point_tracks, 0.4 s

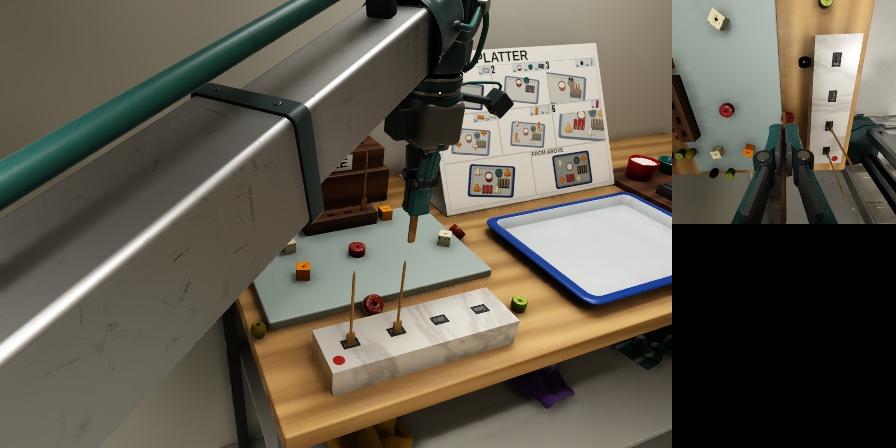R 101 -28 595, -3 85 52, 36 49 -79, 2. Base. Camera 442, 3 -86 -52
0: (427.9, 106.7, 0.533)
1: (411.2, 197.0, 0.604)
2: (419.9, 205.0, 0.586)
base: (0.000, 0.000, 0.000)

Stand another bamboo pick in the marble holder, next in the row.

0: (463.5, 176.5, 0.495)
1: (441.8, 264.9, 0.565)
2: (451.2, 274.6, 0.549)
